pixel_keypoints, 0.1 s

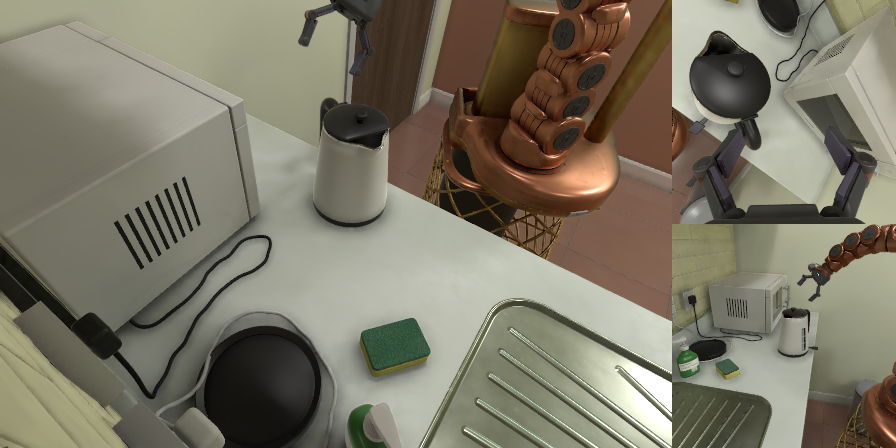R -12 -287 690, -43 87 23, -82 -27 -51, 96. Camera 600, 4 -66 -75

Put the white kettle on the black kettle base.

R527172563521288566475246551
